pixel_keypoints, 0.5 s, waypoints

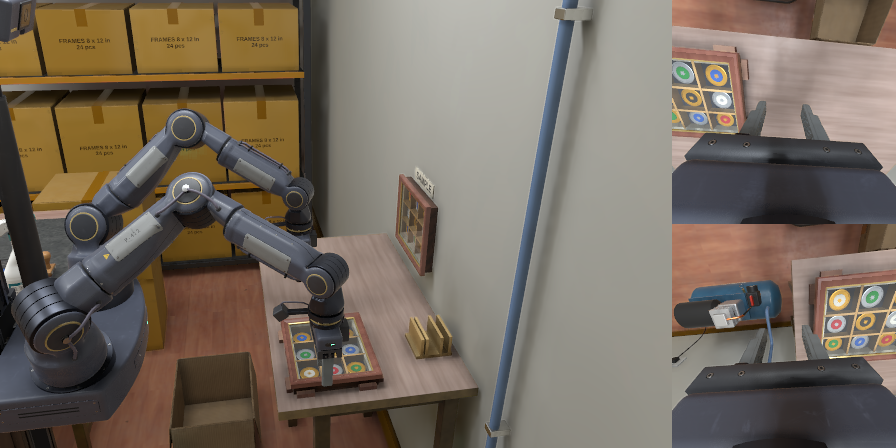R -23 296 1135, -2 90 44, -18 -43 88, 50. L -97 126 1488, -1 90 43, -18 -43 89, 50. Base. Camera 876, 1 -90 -43

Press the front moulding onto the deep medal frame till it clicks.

done
